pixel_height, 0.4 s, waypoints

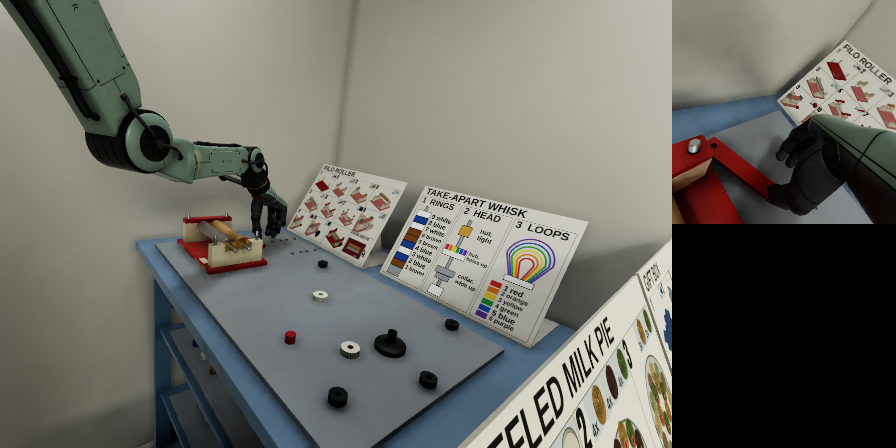R -184 315 1005, 0 100 0, 46 0 89, 37, tips 20 29 148, 30 84 150, 8 85 150, -13 48 80. Base. Camera 370, 3 25 97, 99 -13 0

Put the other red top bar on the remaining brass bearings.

R256227072498506500501t500499500m500500500r500500500 B500500500
